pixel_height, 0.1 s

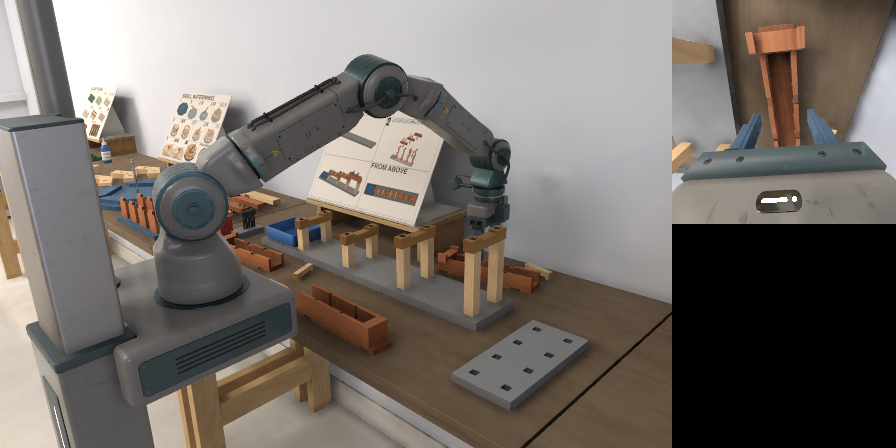R 321 477 1185, 0 100 0, 65 0 76, 66. Base. Camera 548, -2 32 95, 100 5 0

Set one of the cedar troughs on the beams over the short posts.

R485259047 B500500500
